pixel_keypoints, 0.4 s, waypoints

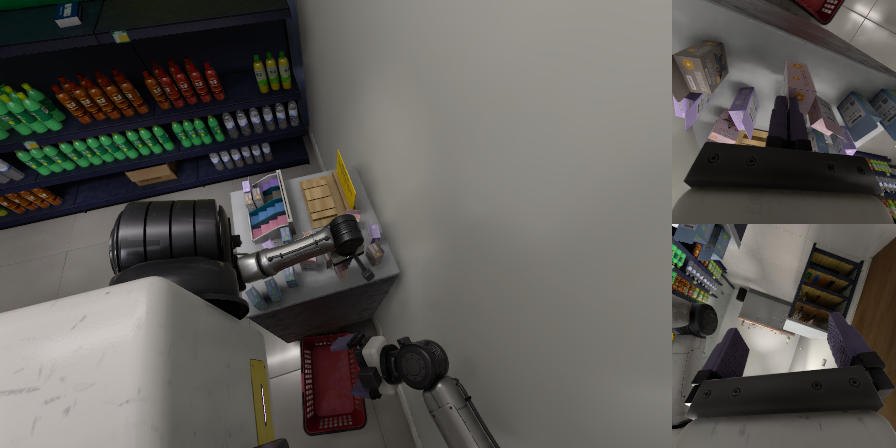R 29 310 576, -74 34 58, 41 91 -1, 94. L 26 109 808, 0 50 87, -91 37 -21, 1. Base. Head 74 60. Camera 895, 0 -50 -87

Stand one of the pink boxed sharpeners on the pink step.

R559707500 L500496400497528415501526412 B500500500
